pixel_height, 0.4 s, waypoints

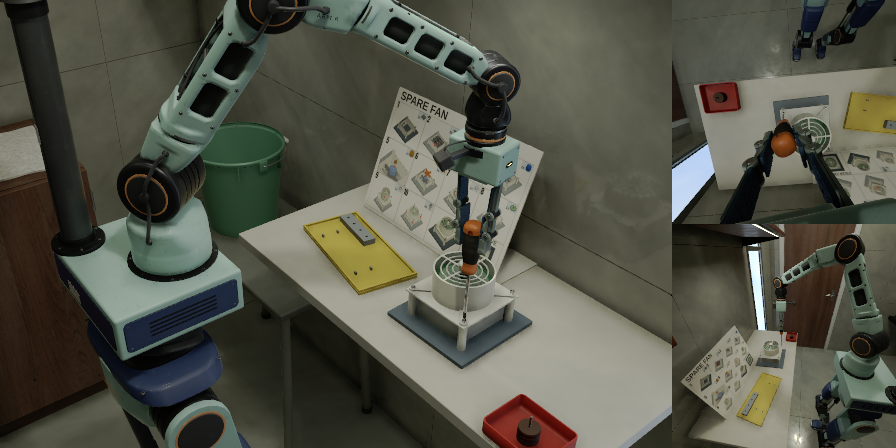R 229 697 1059, 0 100 0, -74 0 68, 33. Base. Camera 955, 0 54 84, 100 0 0

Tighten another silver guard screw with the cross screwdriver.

R471235258500392500468 B500500500
